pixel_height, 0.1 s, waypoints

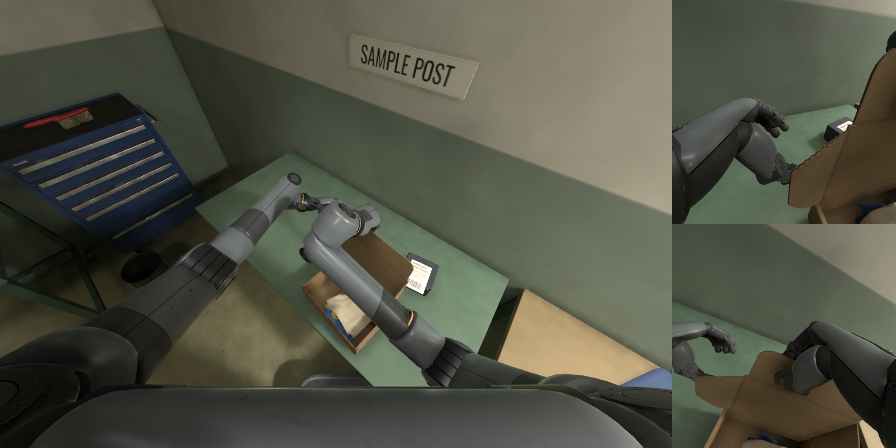R 66 523 394, -3 97 23, 79 -11 60, 0, tips 17 37 123, 24 51 124, 6 53 124, -13 54 122. L 13 630 499, 53 76 -37, -69 14 -71, 57, tips 17 -10 124, 27 -83 125, 6 -84 124, -16 -84 121. Base. Head 0 52. Camera 835, 0 79 61, 100 0 0

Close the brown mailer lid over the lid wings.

R358227313500501500501t503519493i499489495m500496498r500495498 L338223204498501499502t500503500i500501500m500501500r500501500 B500500500 E502501
